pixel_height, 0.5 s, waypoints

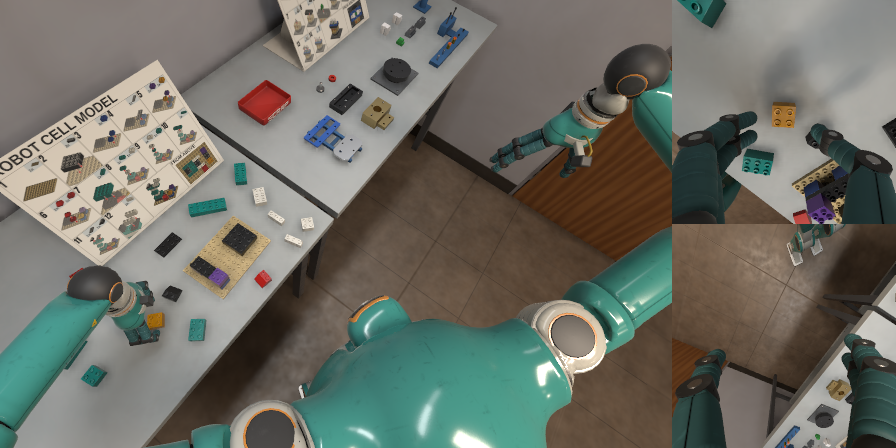R 464 531 411, 0 100 1, -100 0 8, 126, tips 0 -75 146, 12 74 147, -12 74 147. L -315 818 149, 0 100 0, -22 0 98, 59, tips 0 39 145, 12 -37 147, -12 -38 147. Base. Camera 875, 11 89 44, 99 -12 0

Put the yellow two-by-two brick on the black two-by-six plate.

R531166344 L150316049500500500499t500498500i500502500m500502500 B500500500
